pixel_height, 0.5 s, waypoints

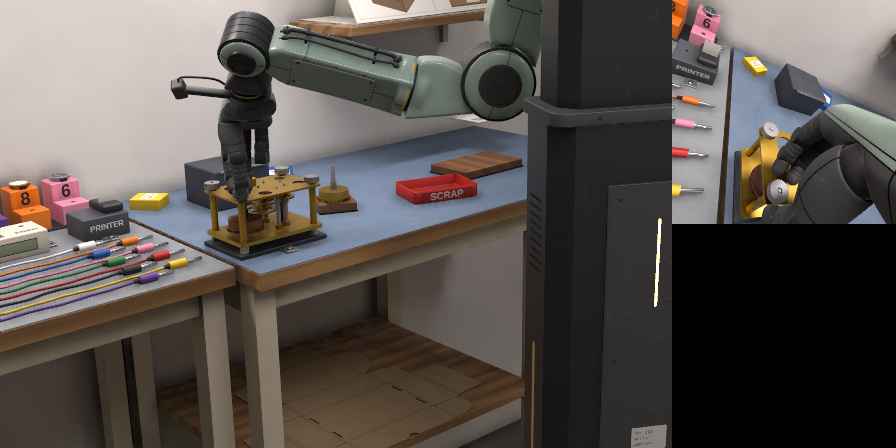R -163 395 1536, 0 100 0, -13 0 99, 33, tips 20 31 148, 31 83 150, 8 83 150, -13 48 79. Base. Camera 510, -1 29 96, 100 4 0

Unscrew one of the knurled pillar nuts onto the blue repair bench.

R240188111500499500487t500506500i500491500m500492500r500500500 B500500500
